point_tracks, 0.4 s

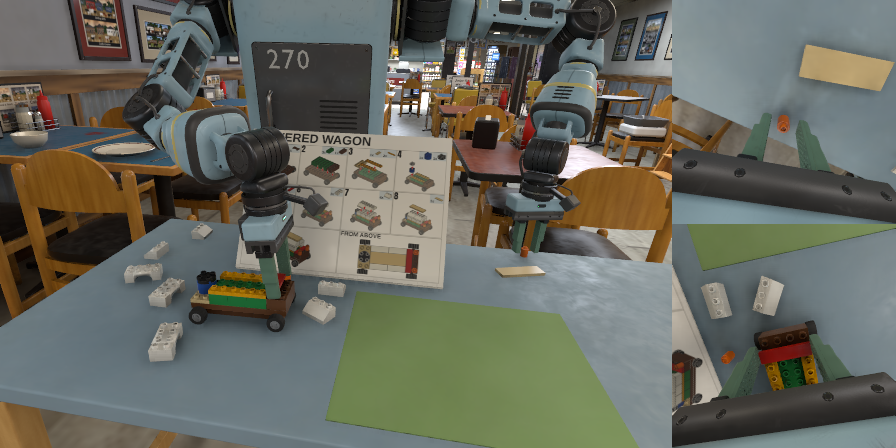R -93 91 657, 10 93 36, -13 37 -92, 63. L 431 52 907, -2 93 37, -100 1 -9, 33. Base. Camera 401, 2 -93 -37
0: (266.5, 209.6, 0.614)
1: (284.4, 266.5, 0.695)
2: (271.3, 291.5, 0.618)
10: (535.8, 195.4, 0.863)
11: (513.7, 246.0, 0.905)
12: (535.8, 245.7, 0.910)
base: (0.000, 0.000, 0.000)

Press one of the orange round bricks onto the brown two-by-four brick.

0: (265.5, 211.7, 0.613)
1: (282.7, 270.0, 0.689)
2: (271.4, 291.8, 0.623)
10: (535.5, 196.7, 0.864)
11: (520.3, 247.1, 0.908)
12: (528.7, 247.0, 0.909)
